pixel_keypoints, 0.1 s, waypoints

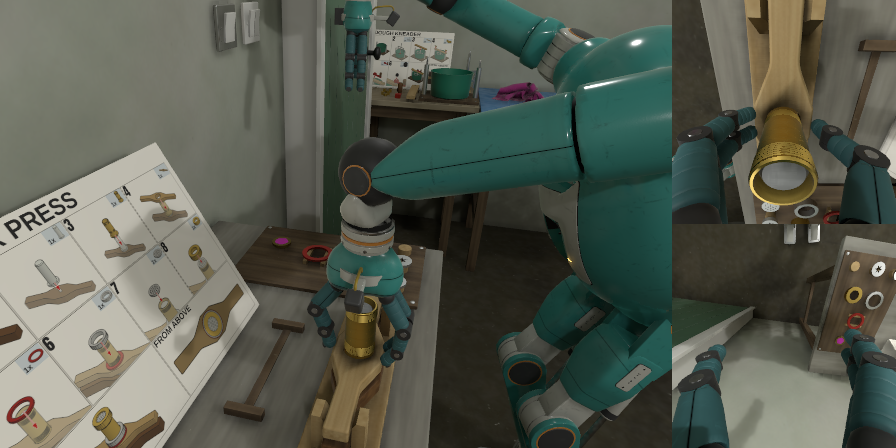R 40 -310 1005, -2 89 45, -5 45 -89, 126, tips 0 -75 146, 12 74 147, -12 74 147. L 29 153 612, -4 89 45, -96 -15 21, 59, tips 0 39 145, 12 -38 146, -12 -37 146. Camera 473, 2 -89 -45

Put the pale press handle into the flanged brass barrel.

R521188500 L528524478488640481558660476t500507500i500493500m500492500
